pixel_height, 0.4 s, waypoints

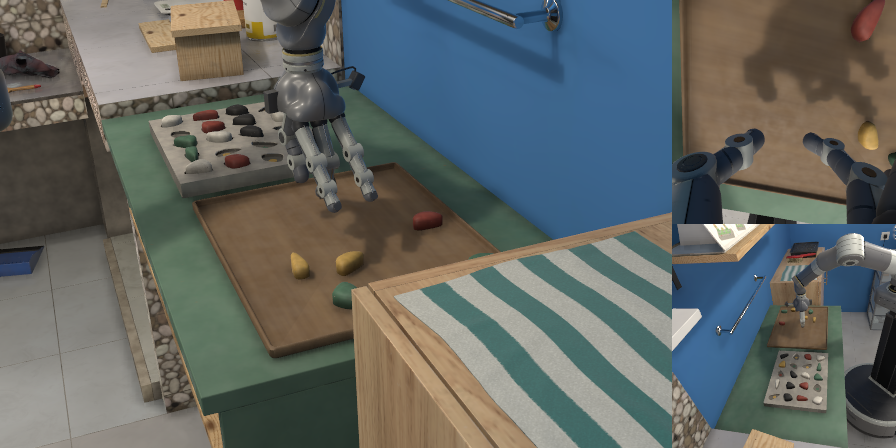R -66 535 1229, 0 100 1, 50 1 -87, 44, tips 0 -35 176, 30 124 157, 0 33 178, -30 125 157. Base. Camera 628, -2 45 89, 100 5 0

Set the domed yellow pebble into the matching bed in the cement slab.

R342231064499457500501t500500500i500500500m500500500r500500500 B500500500
